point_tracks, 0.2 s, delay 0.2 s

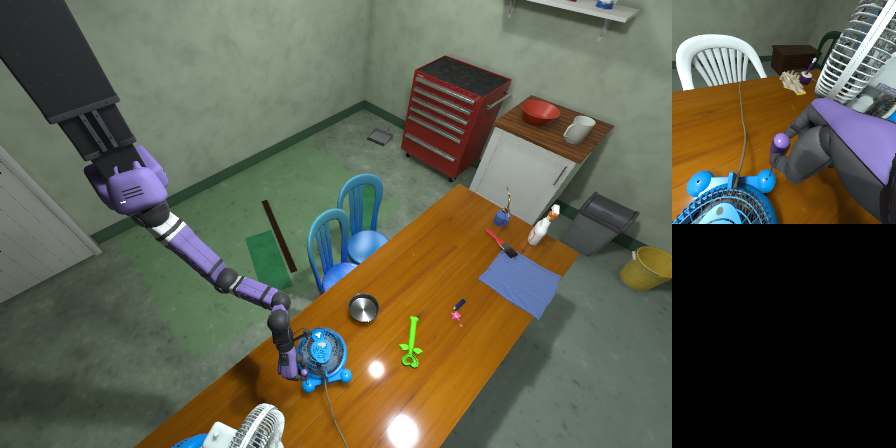R -118 546 1163, 41 60 69, -16 79 -59, 1, tips 15 31 121, 16 63 122, 7 32 70, -8 28 64, -17 31 56. Base. Camera 2238, 0 -65 -76
0: (285.6, 363.1, 1.081)
1: (303.2, 369.7, 1.170)
2: (301.9, 376.0, 1.157)
3: (0.015, 0.031, 0.121)
4: (0.016, 0.063, 0.122)
5: (0.007, 0.032, 0.070)
6: (-0.008, 0.028, 0.064)
7: (-0.017, 0.031, 0.056)
base: (0.000, 0.000, 0.000)

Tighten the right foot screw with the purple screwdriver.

0: (285.4, 368.0, 1.070)
1: (302.4, 370.1, 1.168)
2: (302.9, 375.9, 1.156)
3: (0.020, 0.068, 0.100)
4: (0.024, 0.023, 0.103)
6: (-0.008, 0.029, 0.063)
7: (-0.016, 0.031, 0.057)
